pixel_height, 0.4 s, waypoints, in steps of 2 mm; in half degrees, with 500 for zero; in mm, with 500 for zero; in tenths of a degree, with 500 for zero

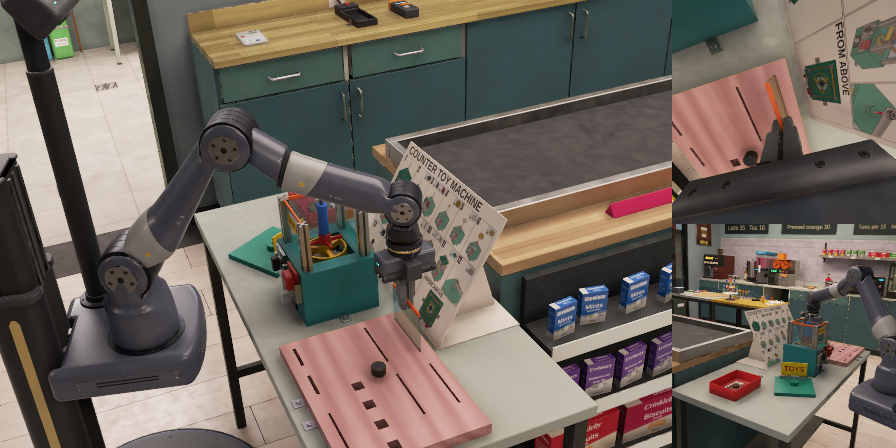R 75 920 1280, 0 100 0, 93 0 36, 3. Base. Camera 1805, -4 50 87, 100 7 0

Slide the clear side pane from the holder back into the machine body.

R399234518500537500497 B500500500
